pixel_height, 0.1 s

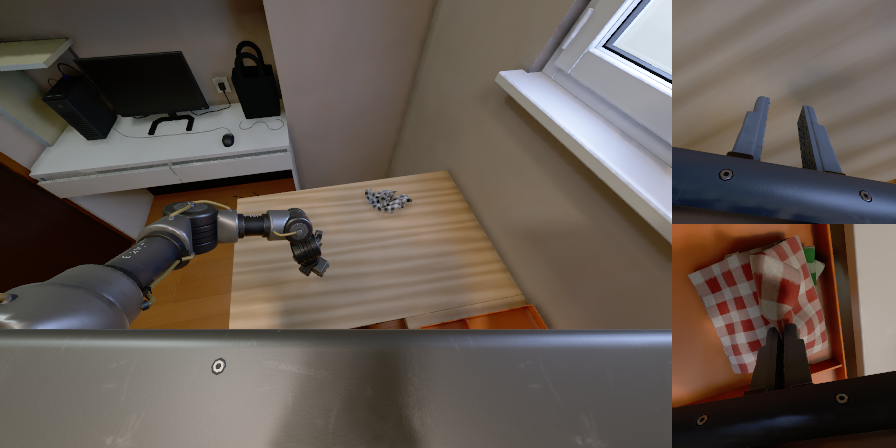R 575 732 -54, 19 96 -21, 17 -24 -96, 3. L -78 781 289, 4 100 7, 86 0 -52, 28. Base. Head 0 58. Camera 844, 0 85 53, 100 0 0

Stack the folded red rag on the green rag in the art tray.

R544380096497501506501 L314269064500500500500 B500500500
